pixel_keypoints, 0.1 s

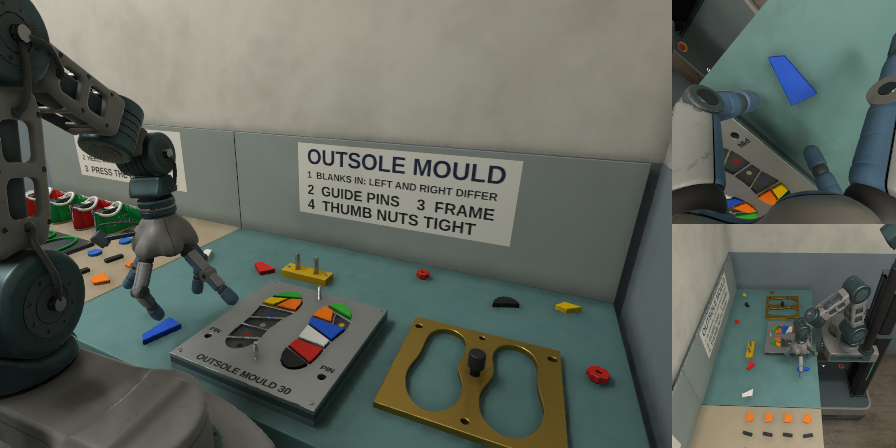R -288 135 740, 9 95 30, 40 -31 86, 76, tips 0 -48 158, 124 0 138, 0 47 157, -124 0 138. Base. Camera 450, 0 -94 -34

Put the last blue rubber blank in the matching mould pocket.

R314528505300639507353605493t500499500i500500499m500500500r501500500 B500500500
